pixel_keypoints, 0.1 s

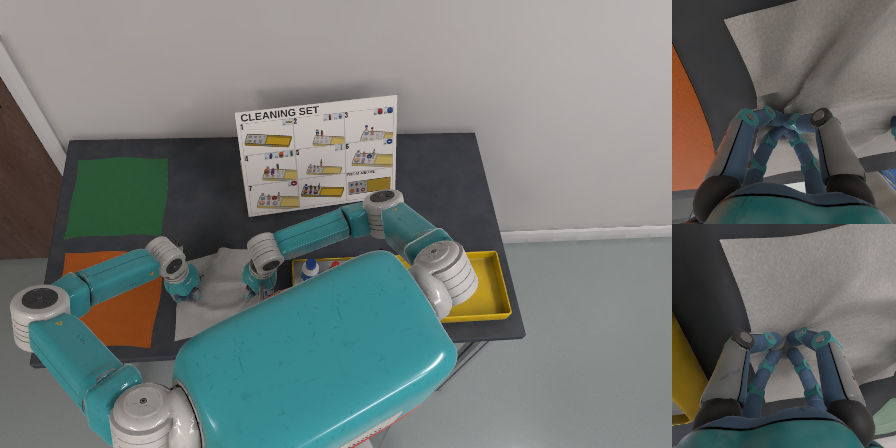R -203 167 1442, -21 49 85, -77 -62 16, 13, tips 0 -12 121, 13 0 122, 0 14 122, -12 0 121. L -364 173 1425, 6 48 88, 63 -70 34, 0, tips 0 6 118, 8 0 119, 0 -6 118, -4 0 117. Base. Camera 2167, 8 -48 -87

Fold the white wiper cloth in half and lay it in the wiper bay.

R426567501424600502418592500t500507497i486500492m500485492r513500493 L342572500t500479483i467500467m500531469r528500472 B500500500
